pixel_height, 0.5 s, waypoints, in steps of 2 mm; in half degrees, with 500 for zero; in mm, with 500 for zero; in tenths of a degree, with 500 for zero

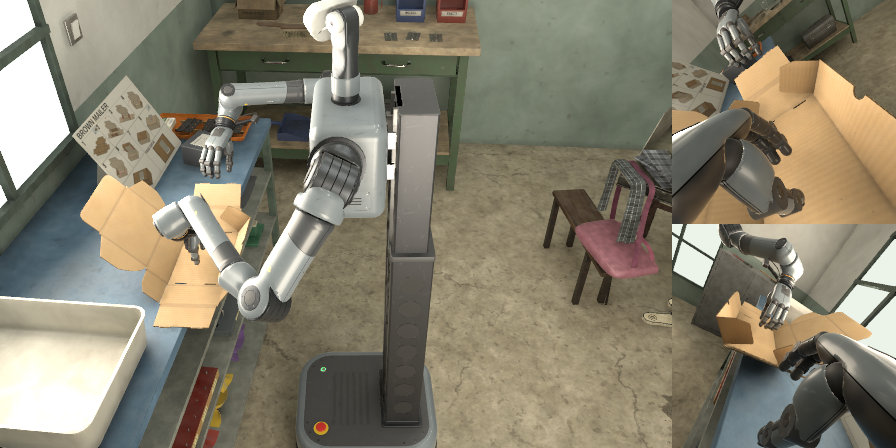R -382 1042 1639, -3 94 -33, -35 -32 -88, 68, tips 17 5 124, 27 90 125, 6 89 124, -16 90 121. L -407 1091 1301, 2 100 2, 5 2 -100, 42, tips 17 -18 124, 26 -76 125, 6 -75 125, -15 -76 121. Base. Camera 1981, -1 61 79, 100 2 0

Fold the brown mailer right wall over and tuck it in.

R209168471508532472528t500482498i501516499m500518500r499517500 L199244463513465501477t500489498i499510498m500507499r500504500 B500500500
